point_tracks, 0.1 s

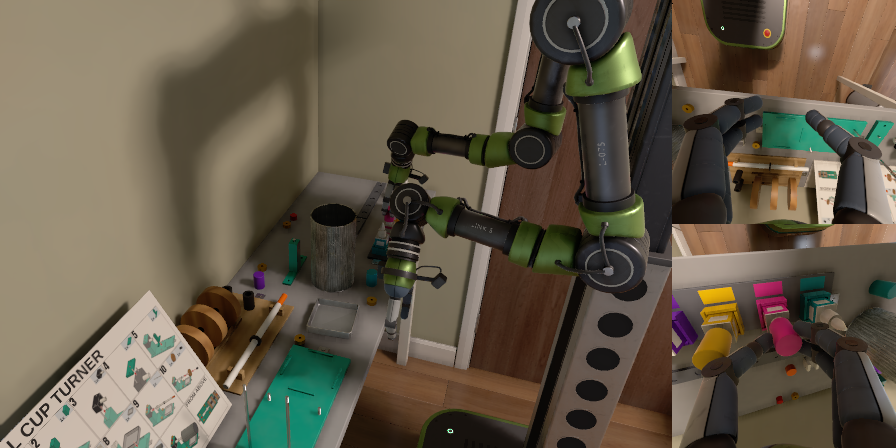R 158 -42 1671, -19 92 33, -28 28 -92, 20, tips 0 -19 146, 12 18 147, -12 19 146. L 117 191 1128, -2 85 53, -30 50 -81, 47, tips 0 33 145, 12 -31 147, -12 -31 147. Base. Camera 1751, 2 -85 -53
0: (398.8, 169.2, 1.631)
1: (390.7, 206.8, 1.690)
2: (388.1, 210.3, 1.653)
3: (0.000, -0.019, 0.146)
4: (0.012, 0.018, 0.147)
5: (-0.012, 0.019, 0.146)
10: (399.2, 271.4, 1.064)
11: (390.8, 331.7, 1.101)
12: (398.2, 309.8, 1.155)
13: (0.000, 0.033, 0.145)
14: (0.012, -0.031, 0.147)
15: (-0.012, -0.031, 0.147)
base: (0.000, 0.000, 0.000)

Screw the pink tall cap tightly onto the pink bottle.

0: (403.2, 172.2, 1.616)
1: (393.0, 208.5, 1.679)
2: (386.7, 209.1, 1.664)
3: (0.000, -0.007, 0.142)
4: (0.012, 0.009, 0.144)
5: (-0.012, 0.010, 0.143)
10: (399.2, 271.4, 1.064)
11: (390.8, 331.8, 1.101)
12: (398.2, 309.8, 1.155)
14: (0.012, -0.032, 0.146)
15: (-0.012, -0.032, 0.146)
